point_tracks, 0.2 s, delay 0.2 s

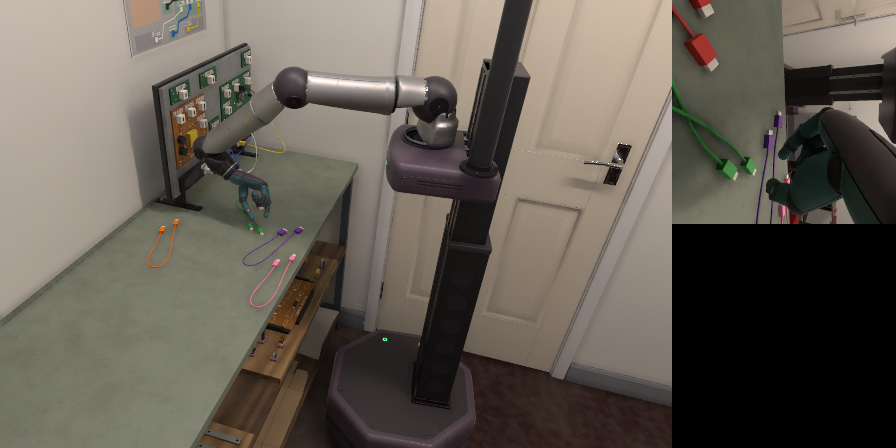R -224 -28 1444, 20 98 -6, 93 -17 33, 14, tips 15 27 124, 15 67 125, 6 44 74, -10 40 66, -22 39 60. Base. Camera 1667, 7 -84 -53
0: (249.9, 173.1, 1.451)
1: (252.0, 214.3, 1.438)
2: (263.3, 212.5, 1.450)
3: (0.015, 0.027, 0.124)
4: (0.015, 0.067, 0.125)
5: (0.006, 0.044, 0.074)
6: (-0.010, 0.040, 0.066)
7: (-0.022, 0.039, 0.060)
base: (0.000, 0.000, 0.000)

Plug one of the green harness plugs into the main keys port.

0: (249.7, 175.1, 1.452)
1: (252.3, 216.2, 1.439)
2: (263.4, 214.3, 1.450)
3: (0.015, 0.026, 0.124)
7: (-0.021, 0.039, 0.060)
